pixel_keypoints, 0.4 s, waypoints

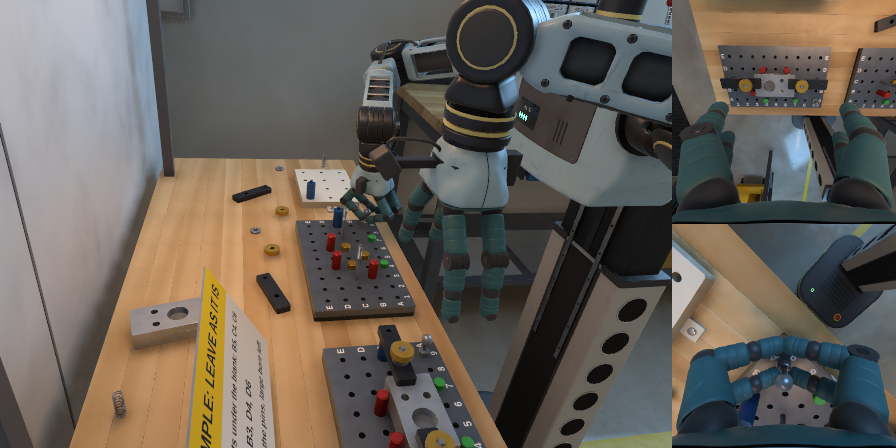R 74 -9 1013, 0 81 59, 81 35 -47, 0, tips 19 -7 108, 19 6 107, -19 11 109, -19 -11 109. L 110 41 482, -8 86 50, -18 -51 84, 112, tips 19 66 131, 19 -66 131, -19 -66 131, -19 66 131. Base. Camera 516, 9 -86 -50

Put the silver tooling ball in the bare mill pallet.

R536422502525489506541499496t500488501i500513502m500508500r500492500 L632395500584509500633621500 B500500500
